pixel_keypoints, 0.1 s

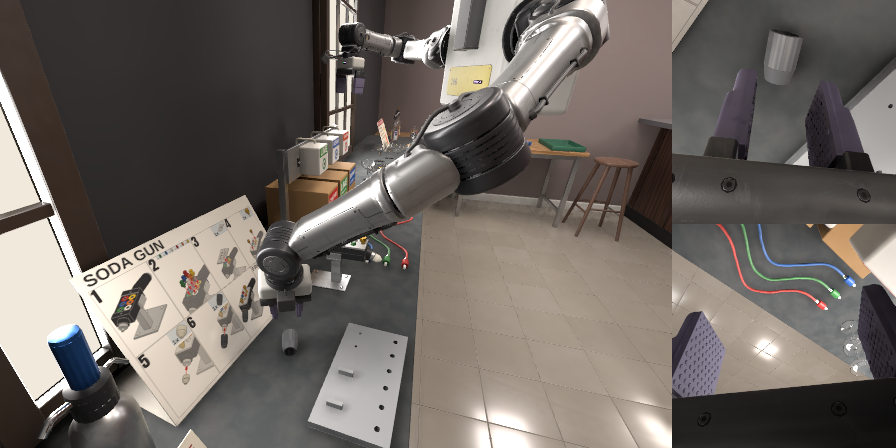R 48 -491 1139, -5 92 39, -57 -35 75, 94. L -101 171 638, -7 74 67, 98 -6 17, 36. Base. Camera 549, 1 -91 -42

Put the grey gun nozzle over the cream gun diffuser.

R514244500 L448568494465624489436629491 B500500500
